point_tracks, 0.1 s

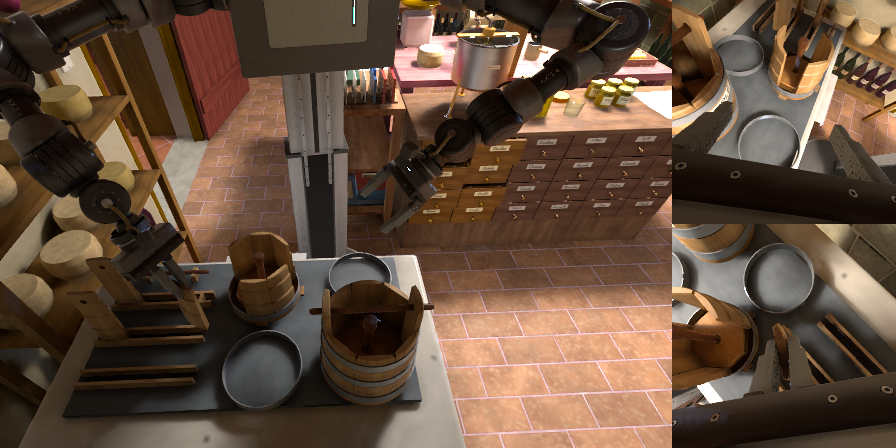R -298 124 701, 43 79 44, -48 61 -63, 11. L 84 -33 774, -72 62 29, -30 -66 69, 110. Base. Camera 774, -1 -71 -70
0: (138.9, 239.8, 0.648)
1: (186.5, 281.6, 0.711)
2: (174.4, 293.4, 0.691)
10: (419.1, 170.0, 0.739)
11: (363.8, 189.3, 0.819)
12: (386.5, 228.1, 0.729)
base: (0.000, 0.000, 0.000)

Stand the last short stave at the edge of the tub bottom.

0: (171.0, 226.0, 0.680)
1: (209.7, 271.9, 0.733)
2: (201.5, 278.5, 0.722)
10: (419.1, 170.0, 0.739)
11: (363.9, 189.3, 0.819)
12: (386.6, 228.1, 0.729)
base: (0.000, 0.000, -0.001)
